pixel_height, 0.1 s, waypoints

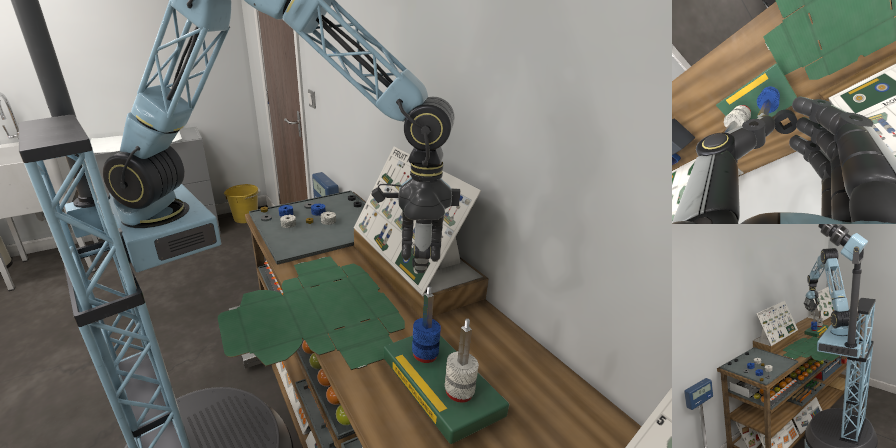R 155 467 752, -1 100 0, 18 0 98, 28, tips 0 -24 175, 30 19 177, 0 27 179, -30 20 177. Base. Camera 740, -2 45 89, 100 5 0

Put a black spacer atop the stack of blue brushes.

R429266269499497499486t500507498i500499500m500488497r500499500 B500500500
